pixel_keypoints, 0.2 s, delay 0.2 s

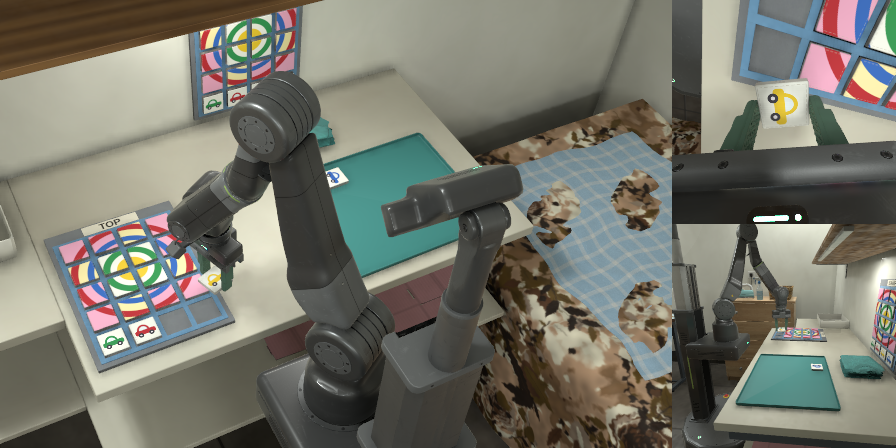R -235 101 1782, -7 67 74, -75 -52 41, 50. Base. Camera 1473, 7 -67 -74

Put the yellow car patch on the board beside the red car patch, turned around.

R342554483352631482339596486 B500500500
